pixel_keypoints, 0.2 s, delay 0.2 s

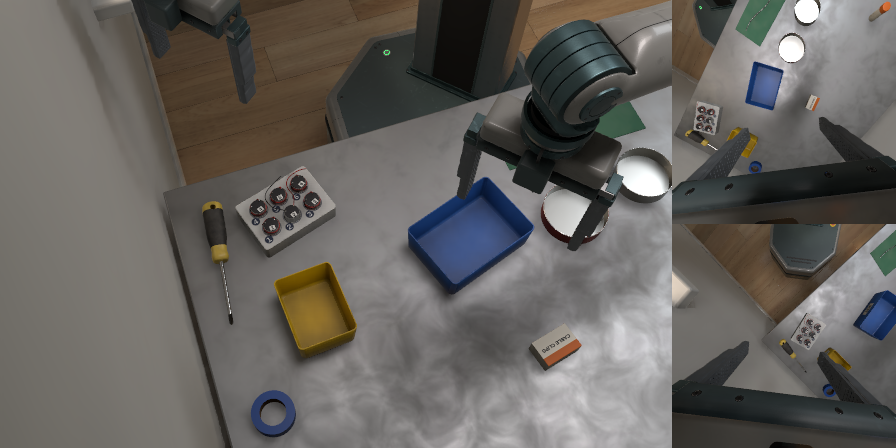R -172 -201 1011, 2 45 89, 84 47 -26, 128. L 214 -14 907, 2 45 89, 87 43 -24, 128. Camera 1913, -2 -45 -89

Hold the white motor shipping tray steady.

R358175499348217508413321493 L692398501736501509610459492
